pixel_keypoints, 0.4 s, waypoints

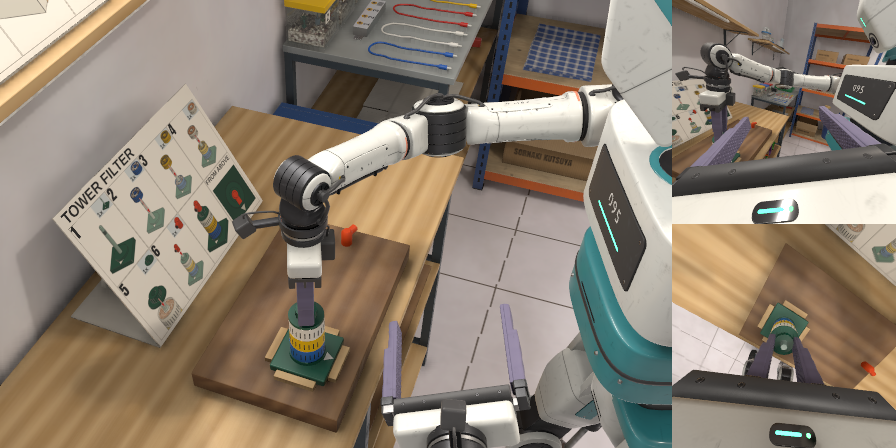R -48 133 1163, -1 73 69, -5 -69 73, 33. L 142 127 912, 8 -63 77, 95 -19 -25, 128. Camera 1862, 1 -73 -69

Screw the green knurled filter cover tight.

R467546500464629513474620488 L617768500
